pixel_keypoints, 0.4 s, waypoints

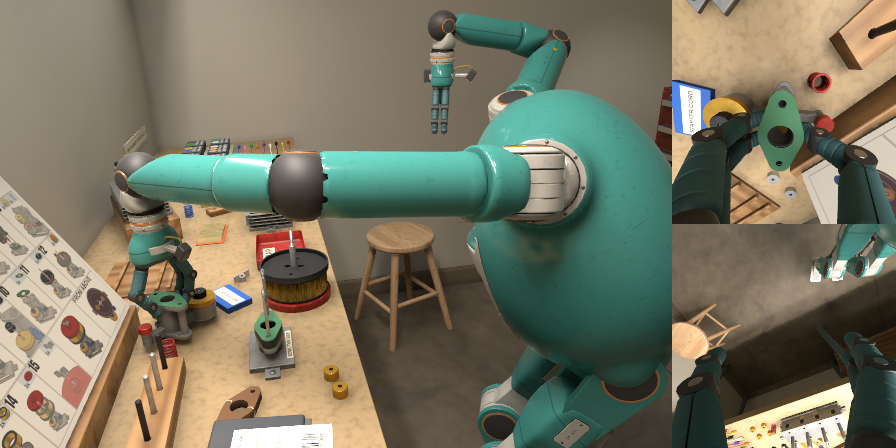R 275 -265 1405, 7 93 37, -26 38 -89, 126, tips 0 -75 146, 12 74 147, -12 74 147. L -291 140 936, 7 92 38, -60 34 -73, 30, tips 0 23 144, 12 -24 146, -12 -24 146. Base. Camera 1374, -6 -93 -37

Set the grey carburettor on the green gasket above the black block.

R604276500 L308433451316541461333528450t500474489i500523492m500524492 B500500500
